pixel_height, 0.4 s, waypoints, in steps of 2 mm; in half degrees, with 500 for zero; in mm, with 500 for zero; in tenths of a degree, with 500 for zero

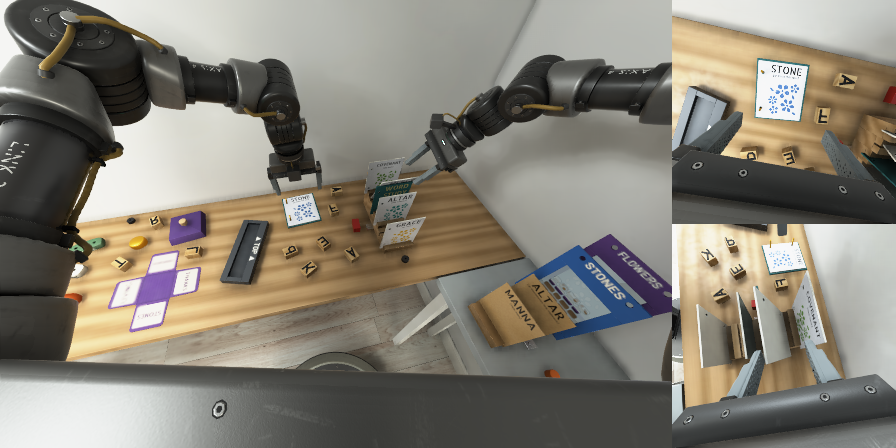R 220 410 496, -53 84 10, -21 -25 94, 57. L -109 461 483, 1 99 12, 98 -4 17, 110. Base. Camera 1402, 0 80 60, 100 0 0

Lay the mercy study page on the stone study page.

R414170496500500500459 L298187470 B500500500
